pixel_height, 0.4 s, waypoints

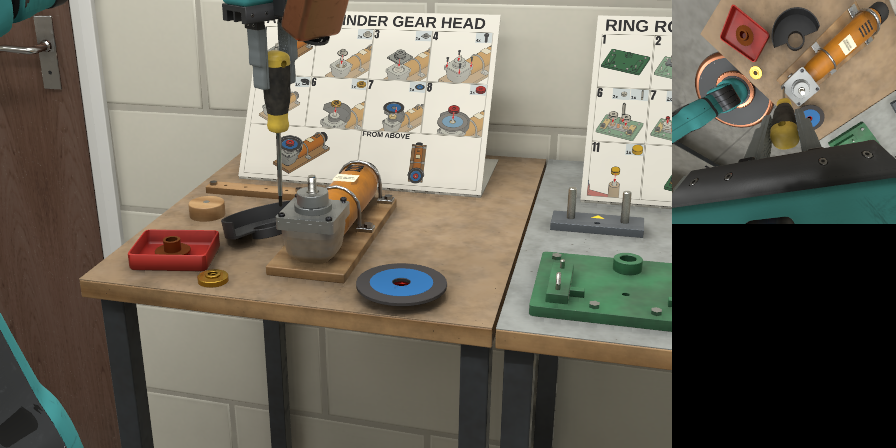R -84 264 1134, 0 100 0, 74 0 67, 31. Camera 532, -1 38 93, 100 3 0

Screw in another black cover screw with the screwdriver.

R278072268501391500491
